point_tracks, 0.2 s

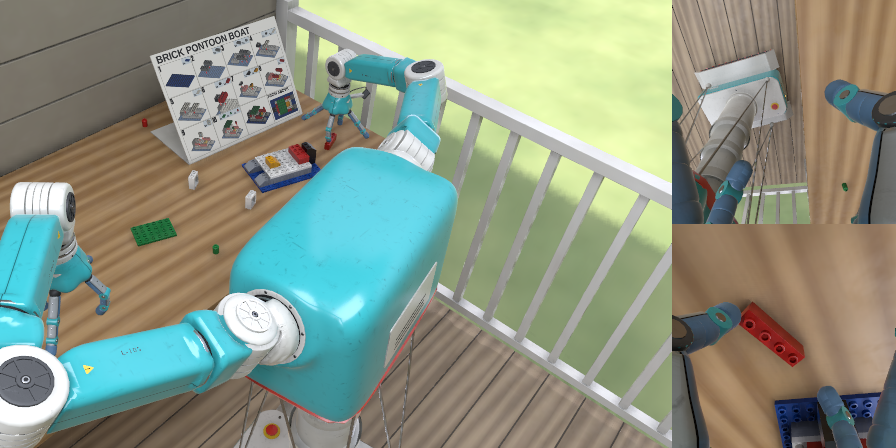R -4 -273 1866, -9 72 69, -34 62 -70, 77, tips 0 -45 123, 97 0 108, 0 45 123, -96 0 109. L -419 131 1019, -10 72 69, -99 -8 -6, 73, tips 0 43 123, 94 0 111, 0 -43 123, -93 0 111. Base. Camera 1134, 10 -72 -68
0: (337.7, 93.5, 1.784)
1: (339.3, 120.5, 1.900)
2: (327.8, 137.8, 1.832)
3: (0.000, -0.045, 0.123)
4: (0.097, 0.000, 0.108)
5: (0.000, 0.045, 0.123)
6: (-0.096, 0.000, 0.109)
10: (56.1, 253.3, 0.937)
11: (40.7, 303.2, 1.016)
12: (100.5, 307.6, 1.022)
13: (0.000, 0.043, 0.123)
14: (0.094, 0.000, 0.111)
15: (0.000, -0.043, 0.123)
16: (-0.093, 0.000, 0.111)
base: (0.000, 0.000, 0.000)

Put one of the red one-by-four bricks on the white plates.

0: (336.3, 94.4, 1.789)
1: (337.9, 121.2, 1.906)
2: (326.5, 138.6, 1.838)
4: (0.097, 0.000, 0.109)
10: (56.1, 253.3, 0.937)
11: (40.7, 303.1, 1.016)
12: (100.5, 307.6, 1.022)
14: (0.097, 0.000, 0.108)
16: (-0.096, 0.000, 0.108)
